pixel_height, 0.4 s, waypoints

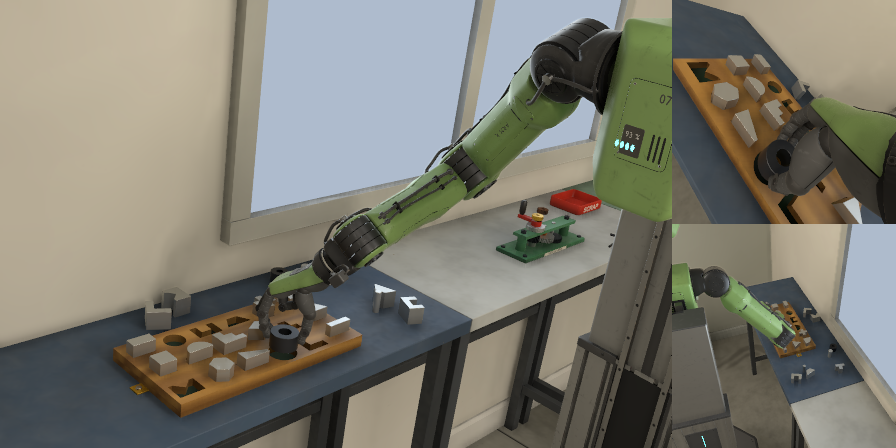R -5 723 1290, -1 100 0, -94 -1 34, 42, tips 13 18 125, 24 75 125, 7 76 126, -10 43 56. Camera 786, 4 37 93, 99 -12 0

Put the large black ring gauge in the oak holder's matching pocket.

R283341046499500498485t504530492i498486497m500486496r500500500
